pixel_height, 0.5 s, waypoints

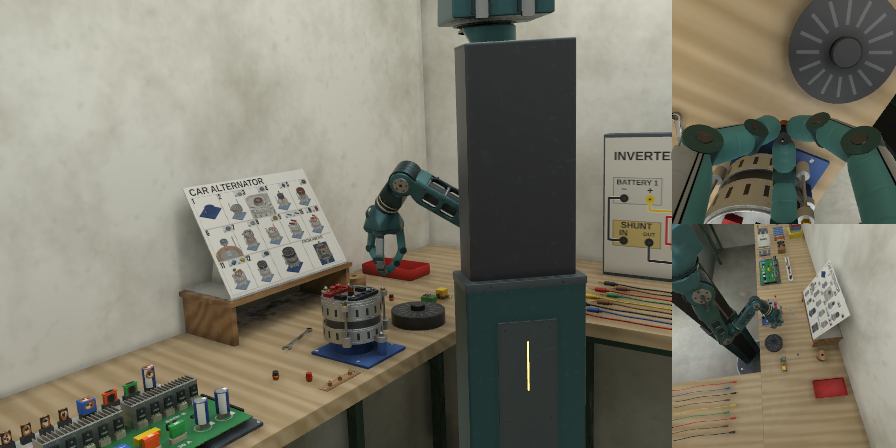R 95 398 1575, -2 100 9, 67 8 -74, 7, tips 0 -12 152, 10 6 152, -11 6 152. Base. Camera 552, -1 18 98, 100 6 0

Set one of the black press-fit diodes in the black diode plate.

R365272175493446495493t500510495i489494494m513491492 B500500500
